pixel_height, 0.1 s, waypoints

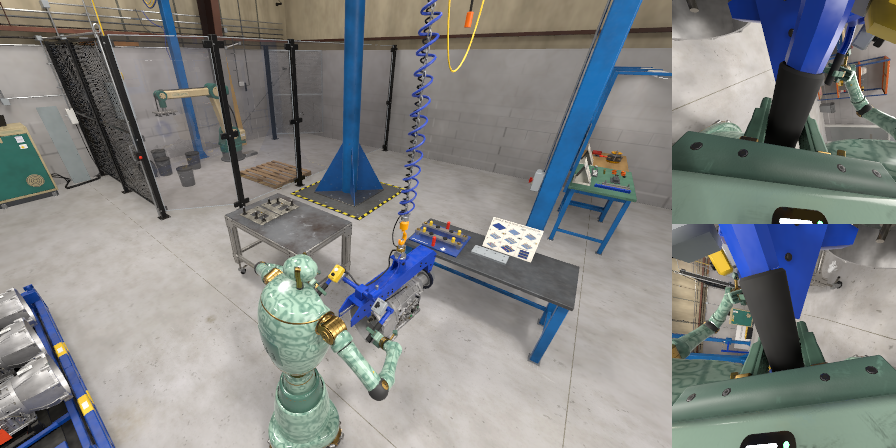R 209 1404 1155, -50 26 82, 56 82 8, 33. L -71 1403 1463, 75 40 -53, -2 -78 -62, 33. Base. Camera 1616, 0 50 86, 100 0 0

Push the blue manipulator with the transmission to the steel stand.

R370330209500500500467 L324292211500500500467 B516475520
